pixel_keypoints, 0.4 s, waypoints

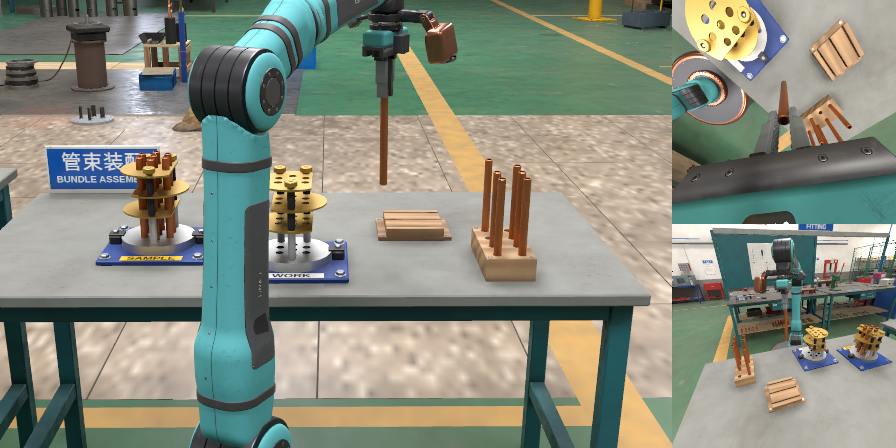R 97 -266 1771, 0 95 33, 49 -28 82, 15. Base. Camera 680, 0 -95 -32

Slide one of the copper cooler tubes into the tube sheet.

R456184490455278494460276487 B500500500
